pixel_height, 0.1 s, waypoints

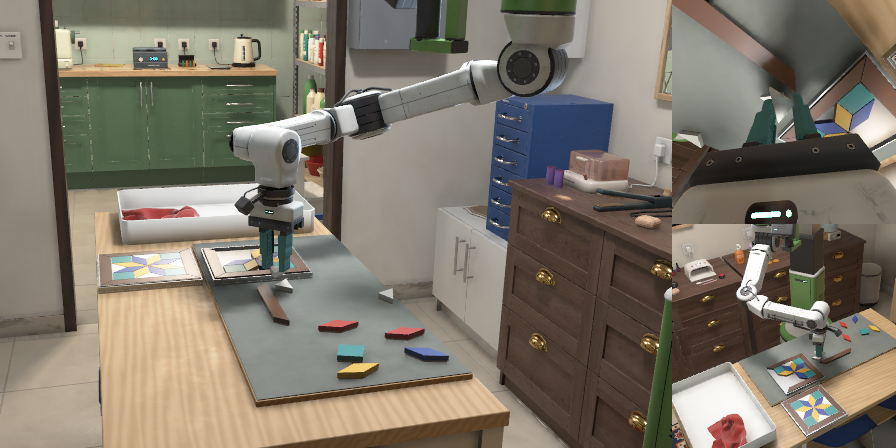R -104 498 1414, 0 100 0, -90 0 44, 27. Base. Camera 565, 1 28 96, 100 -2 0

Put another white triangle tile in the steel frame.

R267258068500533500497 B500500500
